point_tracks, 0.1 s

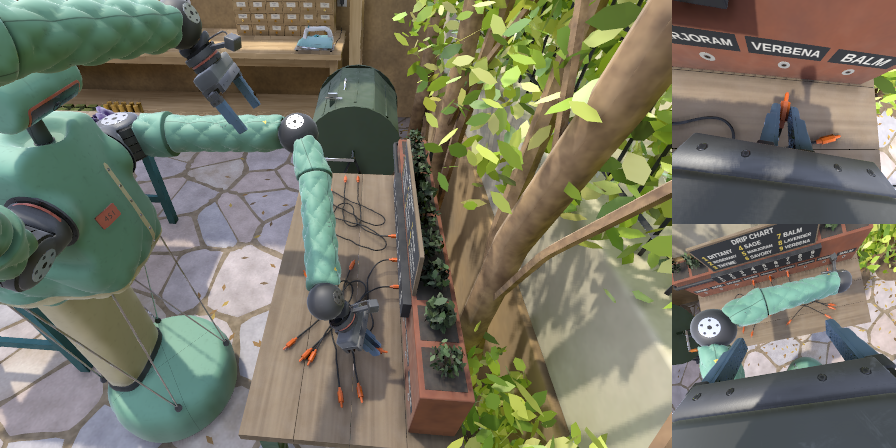R -196 -244 822, 51 66 56, -8 68 -73, 110. L 101 322 965, 60 67 43, -23 66 -71, 13. Base. Camera 1761, -1 -73 -68
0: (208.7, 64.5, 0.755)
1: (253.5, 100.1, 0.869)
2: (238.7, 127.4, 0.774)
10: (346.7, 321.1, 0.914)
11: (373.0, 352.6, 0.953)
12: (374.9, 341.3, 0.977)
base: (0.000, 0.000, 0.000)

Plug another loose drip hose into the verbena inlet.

0: (209.5, 64.7, 0.756)
1: (254.0, 100.3, 0.870)
2: (239.3, 127.5, 0.775)
10: (355.7, 327.8, 0.909)
11: (382.9, 353.1, 0.961)
12: (382.9, 346.0, 0.976)
